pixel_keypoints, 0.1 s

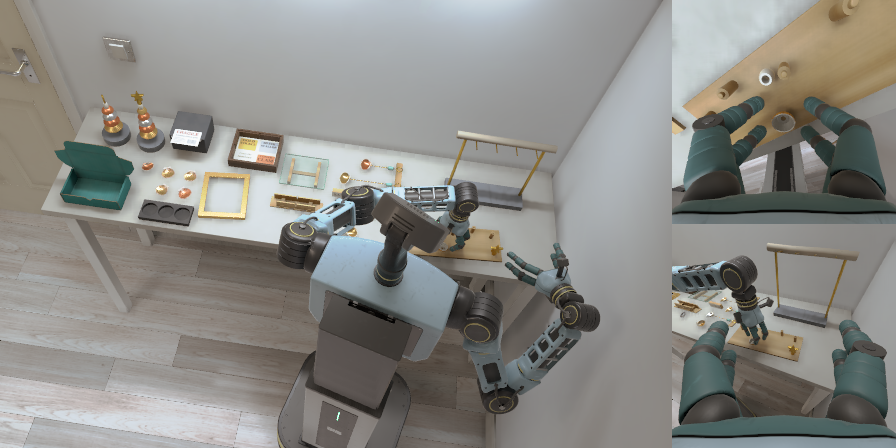R 523 87 1565, -24 -60 76, 97 -17 18, 112, tips 19 -66 131, 19 66 131, -19 66 131, -19 -66 131. L 349 48 1849, -8 55 83, 81 52 -27, 40, tips 19 28 131, 19 -28 131, -19 -28 131, -19 28 131. Base. Camera 1608, 6 -53 -85

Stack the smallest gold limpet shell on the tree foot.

R719593500i500500500m500500500 L618493507618534506600517507t500500500i500500500m500501499r500500500 B500500500
